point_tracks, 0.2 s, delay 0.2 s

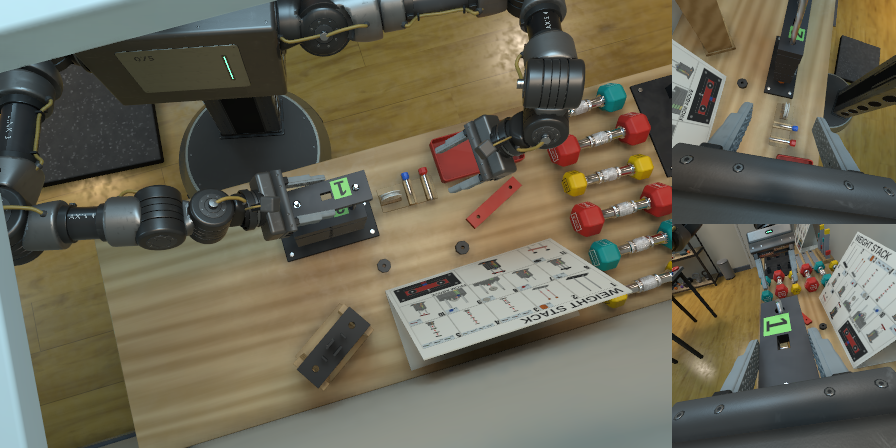R -24 -49 988, 87 -17 45, 28 94 -18, 56. L 220 -107 1062, -62 32 72, -28 -94 17, 72. Base. Camera 1311, 0 -18 -98
0: (259.0, 206.7, 0.934)
1: (315.7, 176.4, 0.995)
2: (327.3, 215.8, 0.981)
10: (500.3, 141.4, 0.976)
11: (441.0, 145.8, 1.070)
12: (456.0, 189.8, 1.054)
base: (0.000, 0.000, 0.000)

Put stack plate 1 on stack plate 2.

0: (259.6, 208.0, 0.947)
1: (316.4, 180.4, 1.007)
2: (326.4, 214.1, 0.995)
10: (500.2, 141.0, 0.976)
11: (440.8, 145.4, 1.070)
12: (455.8, 189.4, 1.054)
